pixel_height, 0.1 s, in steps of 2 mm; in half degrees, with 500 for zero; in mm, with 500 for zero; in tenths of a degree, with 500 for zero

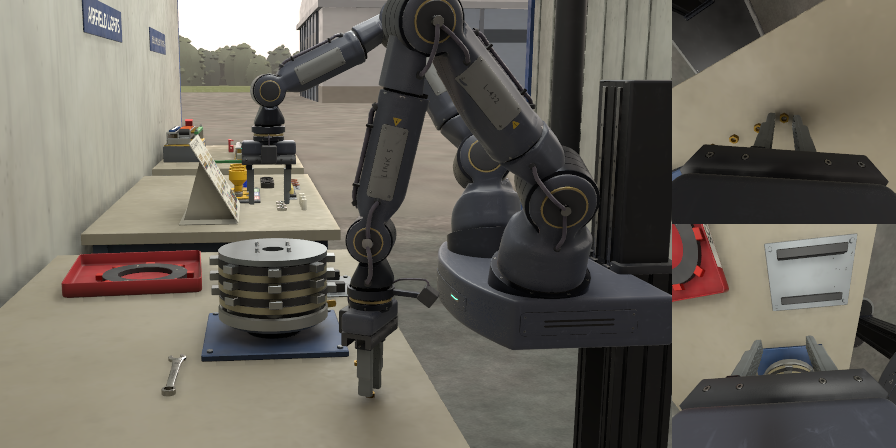R -140 247 1665, 0 100 0, 99 0 10, 62. L 51 449 1135, 0 100 0, -41 0 -91, 24. Base. Camera 1289, 0 18 98, 100 0 0

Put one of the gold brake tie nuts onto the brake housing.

R268197521 L369387417500500500500 B500500500
